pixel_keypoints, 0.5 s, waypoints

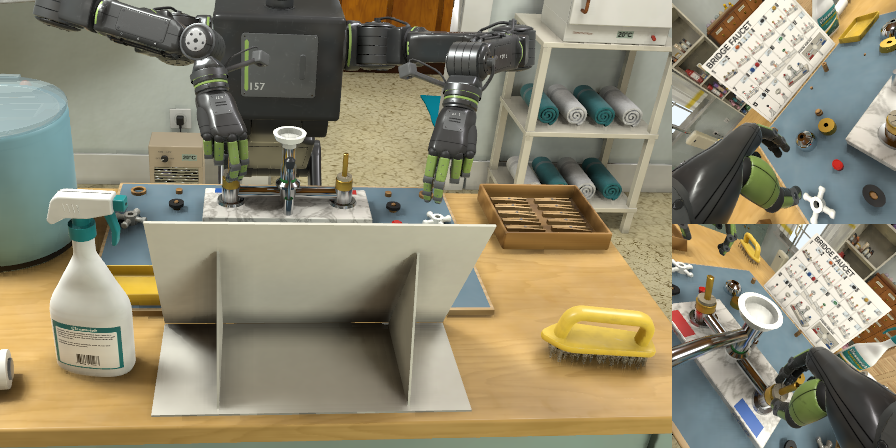R -186 -96 1421, -6 86 50, 42 48 -77, 20, tips 15 30 124, 24 64 125, 7 65 125, -10 40 64, -22 39 57. L 174 -64 1389, -7 86 50, 25 -47 85, 51, tips 15 -14 125, 24 -80 126, 6 -80 125, -10 -40 66, -21 -39 60. Base. Camera 744, 7 -86 -50

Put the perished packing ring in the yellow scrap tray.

R395322500392412495398420504t501512497i499494498m499493498r500501497l501501498 L608348500601431499596456502t500500500m500500500r500500500l500500500 B500500500
